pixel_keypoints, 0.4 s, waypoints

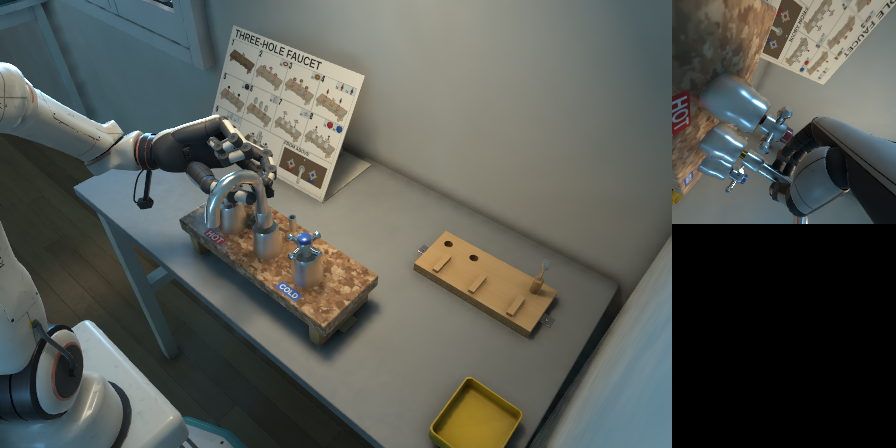R -136 -60 844, 73 52 -45, 69 -53 50, 16, tips 22 45 177, 35 83 179, 9 83 177, -14 61 79, -31 60 72. Base. Camera 777, -1 -71 -70

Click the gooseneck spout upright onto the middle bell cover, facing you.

R379403505416456509425446501t503537485i495481492m499485493r500500500l501500500 B500500500
